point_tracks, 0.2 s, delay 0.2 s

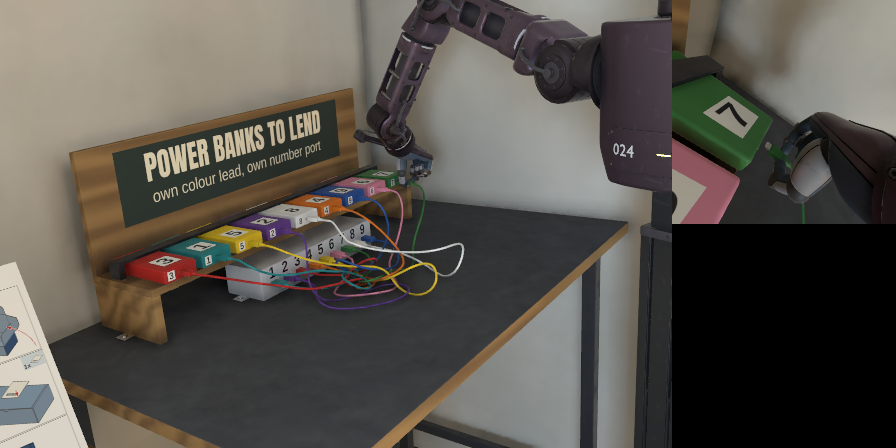R 167 -83 1590, 7 91 41, 65 -35 67, 2, tips 16 28 90, 17 47 91, 5 38 53, -9 36 47, -18 35 43. Base. Camera 1322, -9 -95 -29
0: (409.0, 132.6, 1.542)
1: (407.9, 186.7, 1.583)
2: (413.6, 183.5, 1.598)
3: (0.016, 0.028, 0.090)
4: (0.017, 0.047, 0.091)
5: (0.005, 0.038, 0.053)
6: (-0.009, 0.036, 0.047)
7: (-0.018, 0.035, 0.043)
base: (0.000, 0.000, 0.000)

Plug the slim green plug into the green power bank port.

0: (409.1, 132.5, 1.542)
1: (408.2, 186.4, 1.584)
2: (413.5, 183.5, 1.597)
3: (0.017, 0.038, 0.085)
4: (0.017, 0.036, 0.084)
6: (-0.009, 0.036, 0.046)
7: (-0.018, 0.034, 0.044)
